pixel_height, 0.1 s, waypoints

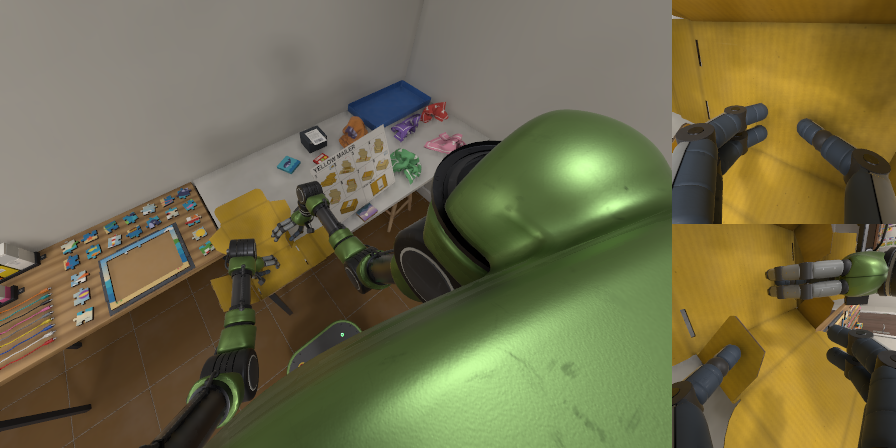R -210 823 419, -67 57 -47, -46 -82 -34, 81, tips 0 -50 145, 12 48 147, -12 48 147. L -267 899 314, 36 90 26, -74 44 -51, 27, tips 0 21 144, 12 -23 147, -12 -23 147. Base. Camera 925, 0 86 50, 100 0 0

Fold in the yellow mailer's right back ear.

R275240087500499500499t500502500i500500500m500500500 L271268018500500499521t500520504i500500500m500500500 B500500500
